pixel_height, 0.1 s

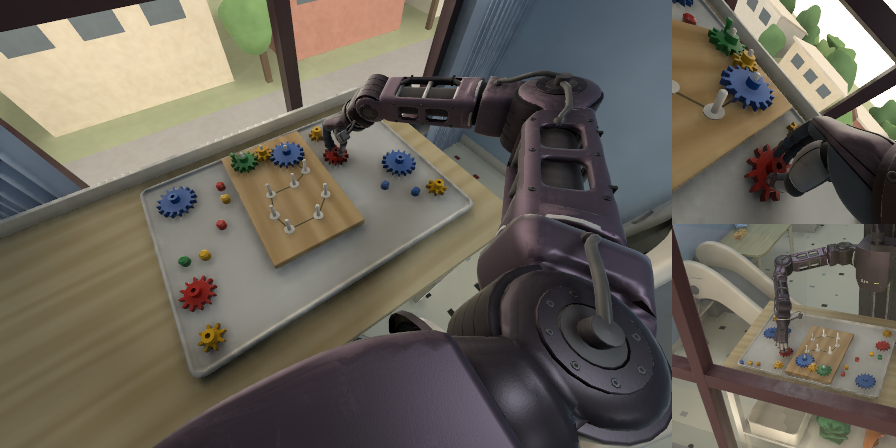R -3 456 503, 0 100 0, -70 0 71, 17, tips 12 21 105, 20 51 105, 5 50 106, -9 33 55, -18 33 50. Base. Camera 492, 0 86 52, 100 0 0

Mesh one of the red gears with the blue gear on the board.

R333142054500500500484t501513497i499495499m500499499r500500498l501500498 B500500500
